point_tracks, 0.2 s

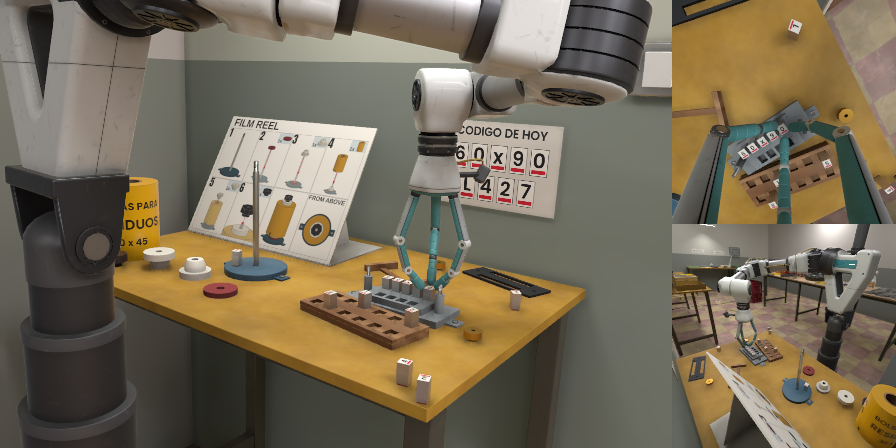R 150 92 997, -1 98 22, -21 21 -95, 18, tips 0 -17 200, 11 7 198, -13 8 200. Base. Camera 1162, 3 -97 -23
0: (433.2, 206.6, 0.970)
1: (430.4, 277.1, 1.015)
2: (428.7, 284.3, 0.979)
3: (0.000, -0.017, 0.200)
4: (0.011, 0.007, 0.198)
5: (-0.013, 0.008, 0.200)
base: (0.000, 0.000, 0.000)

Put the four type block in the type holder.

0: (434.0, 189.6, 0.952)
1: (430.5, 261.3, 1.001)
2: (429.7, 269.9, 0.955)
3: (0.000, -0.022, 0.200)
4: (0.017, 0.011, 0.199)
5: (-0.018, 0.011, 0.200)
